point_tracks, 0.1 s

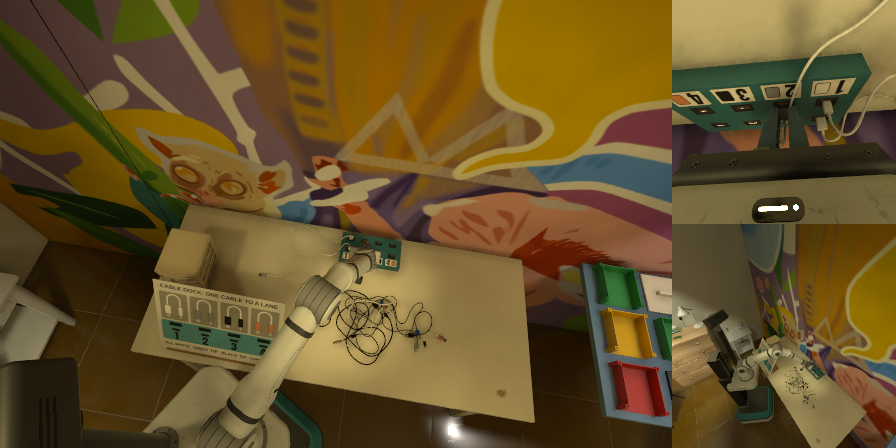R 108 107 1546, 5 -6 100, -99 -16 4, 10. Base. Camera 2194, 6 -48 -87
0: (363.7, 254.8, 1.426)
1: (366.7, 251.1, 1.545)
2: (359.1, 249.8, 1.546)
base: (0.000, 0.000, 0.000)

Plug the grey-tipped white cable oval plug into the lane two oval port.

0: (364.0, 255.3, 1.427)
1: (365.8, 251.4, 1.547)
2: (360.7, 250.6, 1.547)
